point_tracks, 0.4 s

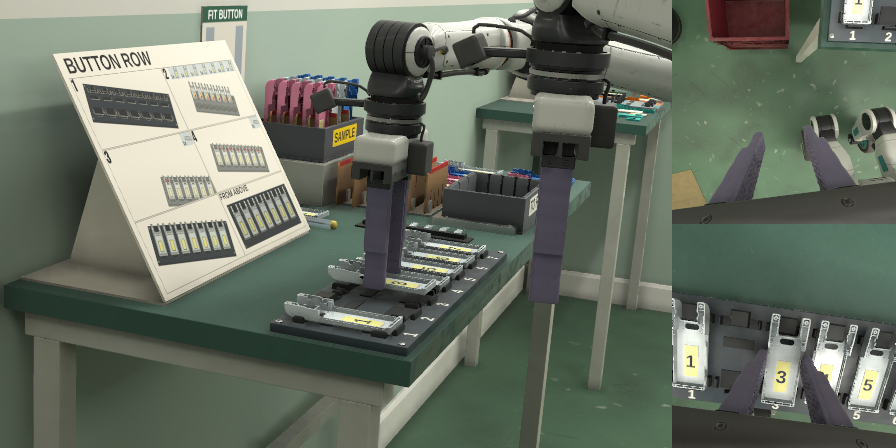R 54 57 1303, -6 97 22, 36 -19 91, 44. L 184 49 989, -6 97 22, 18 -21 96, 51. Base. Camera 379, 6 -97 -22
0: (389.1, 170.4, 1.276)
1: (372.4, 278.3, 1.273)
2: (390.4, 265.7, 1.332)
10: (557.9, 143.8, 0.962)
11: (543.8, 268.0, 1.023)
12: (543.4, 288.9, 0.955)
base: (0.000, 0.000, 0.000)

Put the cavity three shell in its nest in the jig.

0: (388.7, 180.5, 1.278)
1: (369.2, 289.6, 1.269)
2: (391.3, 273.5, 1.342)
10: (558.0, 143.7, 0.962)
11: (543.8, 268.0, 1.023)
12: (543.4, 288.8, 0.955)
